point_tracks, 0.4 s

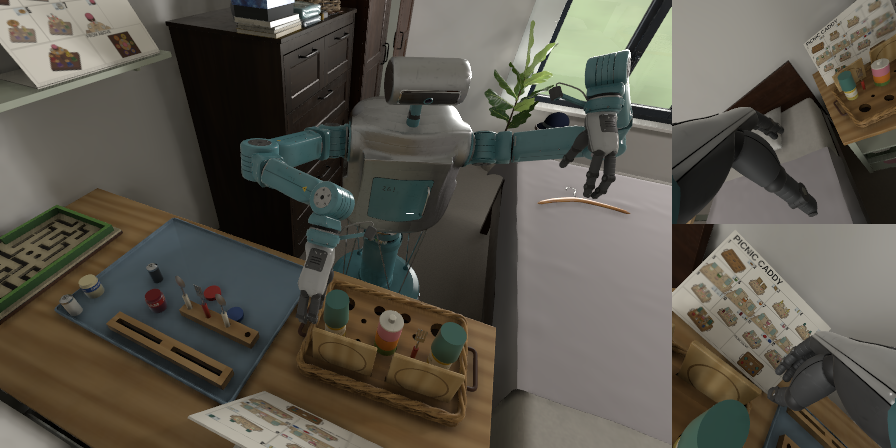R -41 174 663, -7 83 56, -33 51 -80, 21, tips 15 29 124, 21 65 125, 4 65 125. L 539 -105 737, -4 75 66, 3 -66 75, 96, tips 15 12 123, 21 -106 124, 4 -106 125. Base. Camera 778, 4 -75 -66
0: (317.0, 264.2, 0.596)
1: (318.3, 302.4, 0.679)
2: (310.6, 316.8, 0.647)
3: (0.015, 0.029, 0.124)
4: (0.021, 0.065, 0.125)
5: (0.004, 0.065, 0.125)
10: (607.5, 125.3, 0.658)
11: (563.3, 162.4, 0.781)
12: (590.2, 191.2, 0.694)
13: (0.015, 0.012, 0.123)
14: (0.021, -0.106, 0.124)
15: (0.004, -0.106, 0.125)
base: (0.000, 0.000, 0.000)

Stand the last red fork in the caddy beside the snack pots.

0: (267.1, 255.2, 0.616)
1: (273.8, 293.2, 0.699)
2: (263.7, 306.6, 0.667)
4: (0.021, 0.064, 0.125)
10: (607.6, 125.2, 0.657)
11: (563.4, 162.3, 0.780)
12: (590.3, 191.1, 0.693)
